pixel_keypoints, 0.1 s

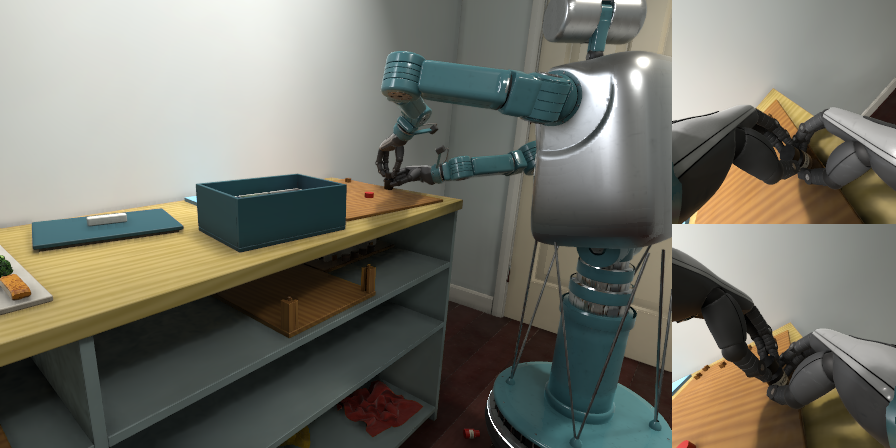R 179 -133 1393, -89 41 -18, -31 -26 92, 24, tips 16 27 124, 24 67 126, 6 67 125. L 173 -164 1382, -3 96 27, 63 23 -74, 20, tips 15 -29 124, 24 -64 125, 6 -64 125. Base. Camera 1068, 2 -96 -27

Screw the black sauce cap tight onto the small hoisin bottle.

R585416500556439505552437495t500508498i499495498m500496499 L555367500555424504550423497t502481494i498510497m499510496
